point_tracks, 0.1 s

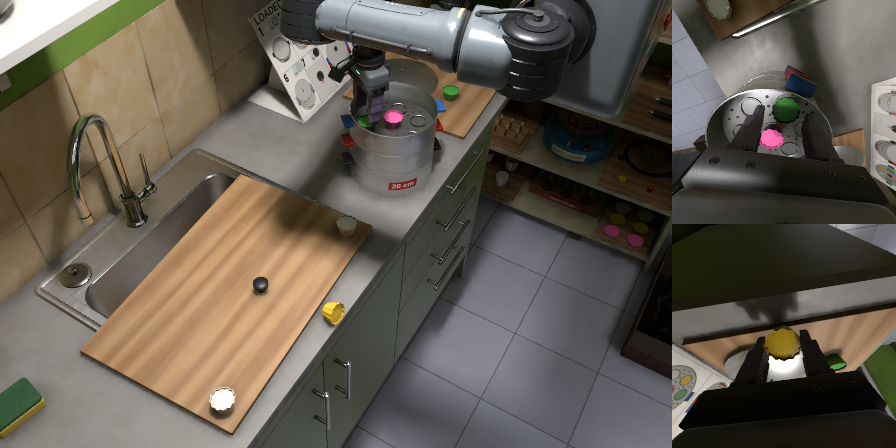R 292 -491 1903, -17 89 42, 87 34 -35, 44. L 70 -257 1492, 1 67 74, -47 -65 59, 53. Base. Camera 1138, -1 -67 -74
0: (447.7, 7.5, 1.852)
1: (427.2, 48.0, 1.914)
2: (448.0, 53.5, 1.892)
10: (367.6, 62.5, 1.403)
11: (358.2, 99.2, 1.514)
12: (374.5, 117.2, 1.471)
base: (0.000, 0.000, 0.000)

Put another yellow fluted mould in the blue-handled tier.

0: (444.8, 5.5, 1.808)
1: (426.0, 47.3, 1.871)
2: (444.0, 52.0, 1.852)
10: (360.6, 63.5, 1.363)
11: (351.5, 101.3, 1.473)
12: (368.2, 119.7, 1.430)
